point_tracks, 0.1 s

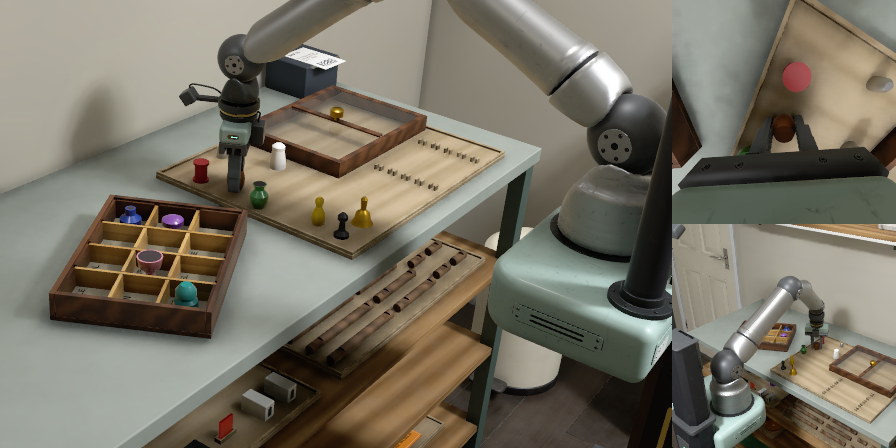R -174 -76 1822, -9 87 48, 7 -48 88, 30. Camera 834, 8 -88 -47
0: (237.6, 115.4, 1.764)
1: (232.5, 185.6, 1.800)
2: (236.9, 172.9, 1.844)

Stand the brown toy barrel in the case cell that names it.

0: (237.7, 112.1, 1.762)
1: (234.0, 178.7, 1.810)
2: (235.8, 173.5, 1.828)
